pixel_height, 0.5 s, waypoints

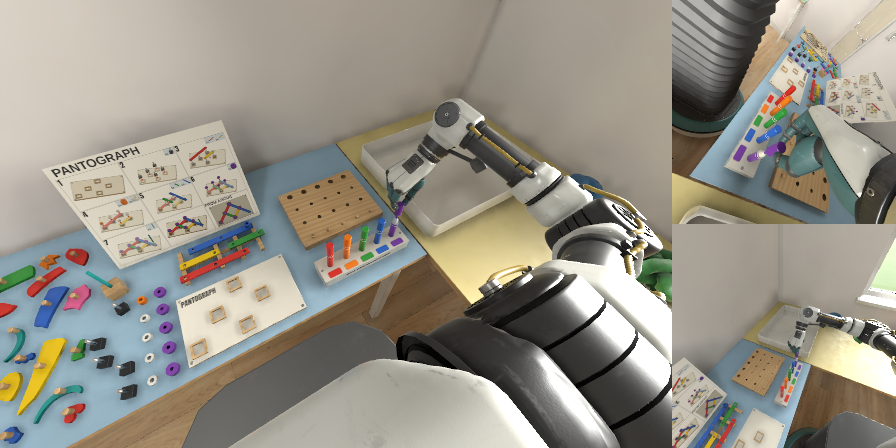R 170 523 429, 0 100 0, -89 0 -46, 6, tips 15 31 124, 16 60 125, 6 45 63, -10 42 56, -22 42 51. Base. Head -29 54. Camera 702, 1 82 57, 100 -1 0

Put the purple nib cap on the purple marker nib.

R399205172500500500494t501510497i501491497m500500500r500502499l500500500 B500500500 E500500
